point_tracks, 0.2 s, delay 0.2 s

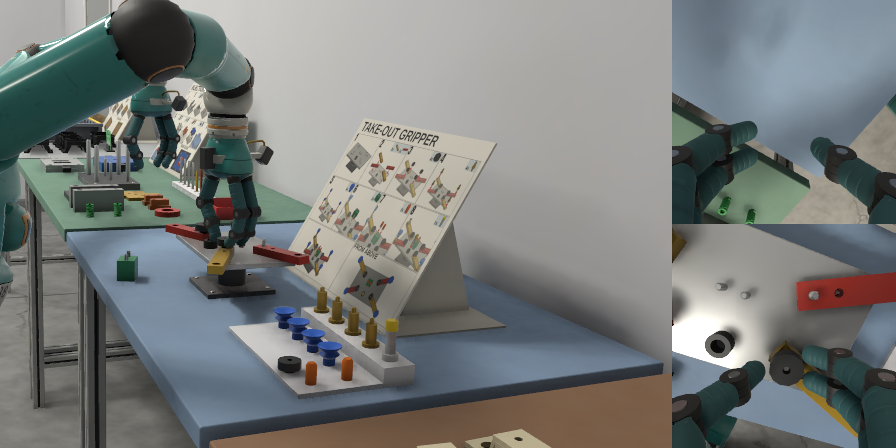R -166 15 1285, -5 98 19, 73 17 -66, 29, tips 0 -24 145, 12 22 147, -12 23 147. L -363 -124 1677, -5 98 19, -56 13 -82, 41, tips 0 30 145, 12 -29 146, -12 -29 146. Base. Camera 1217, 5 -98 -19
0: (226.1, 153.6, 1.262)
1: (214.1, 230.4, 1.301)
2: (235.1, 236.0, 1.269)
3: (0.000, -0.024, 0.145)
4: (0.012, 0.022, 0.147)
5: (-0.012, 0.023, 0.147)
10: (150.3, 97.7, 1.655)
11: (138.0, 160.6, 1.652)
12: (161.2, 158.5, 1.702)
13: (0.000, 0.030, 0.145)
14: (0.012, -0.029, 0.146)
15: (-0.012, -0.029, 0.146)
base: (0.000, 0.000, 0.000)

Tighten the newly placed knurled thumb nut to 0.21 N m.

0: (226.1, 153.8, 1.261)
1: (207.8, 233.3, 1.279)
2: (240.5, 233.6, 1.288)
3: (0.000, -0.023, 0.145)
4: (0.012, 0.023, 0.147)
10: (150.4, 97.8, 1.655)
11: (138.0, 160.7, 1.653)
12: (161.2, 158.5, 1.702)
13: (0.000, 0.029, 0.146)
15: (-0.012, -0.028, 0.147)
